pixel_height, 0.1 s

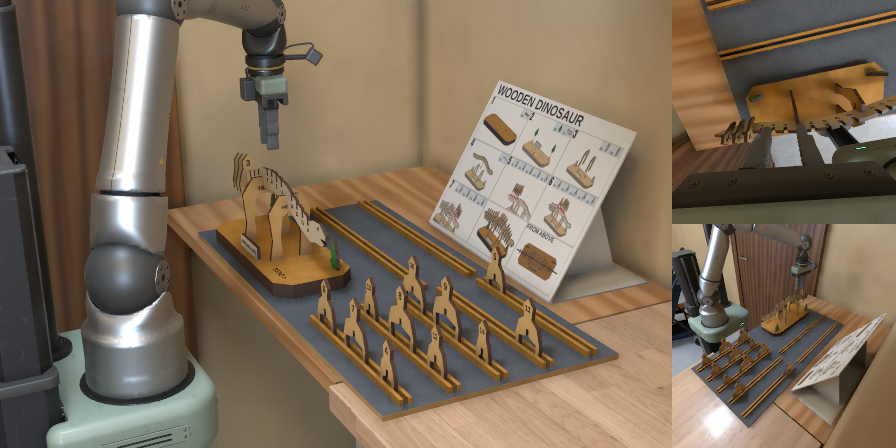R -135 541 1917, 0 100 0, 31 0 -95, 32. Base. Camera 750, -1 34 94, 100 3 0

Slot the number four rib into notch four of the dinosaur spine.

R286144210500510500508 B500500500
